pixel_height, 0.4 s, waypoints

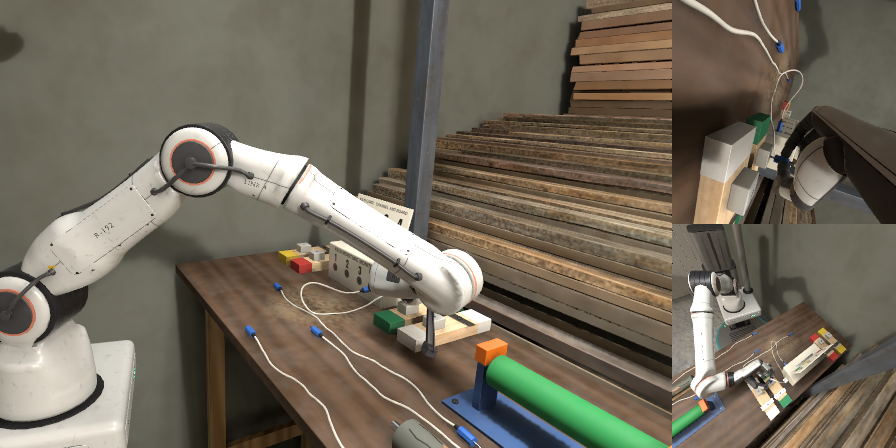R 177 369 946, 44 41 80, -87 -4 50, 0, tips 23 52 154, 26 79 157, 10 64 89, -14 61 80, -32 60 72. Base. Camera 443, 1 24 97, 100 -5 0

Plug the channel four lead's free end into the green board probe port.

R409290071t505523488i505478486m500500500r500500500l501499500
